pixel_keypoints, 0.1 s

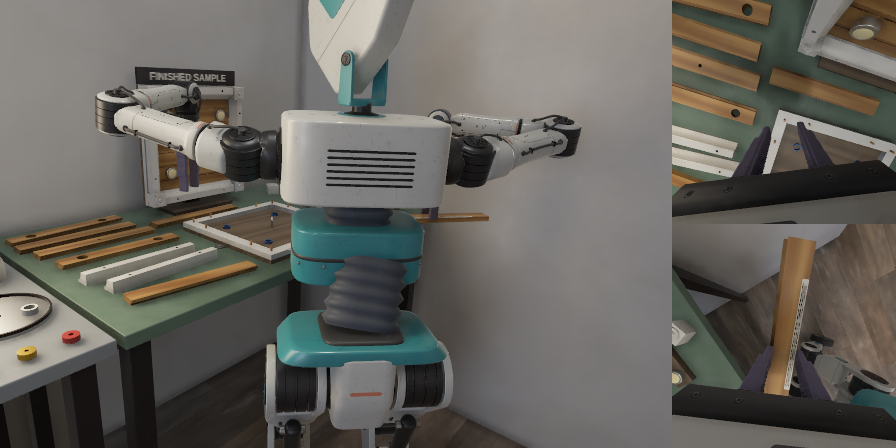R 266 -31 1377, -5 95 30, 26 30 -92, 41. L -423 -113 1396, -5 95 31, 22 -29 93, 49. Base. Camera 476, 6 -95 -30

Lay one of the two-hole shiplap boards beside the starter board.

R595419499587478496594485502 L351377499358436499347443499
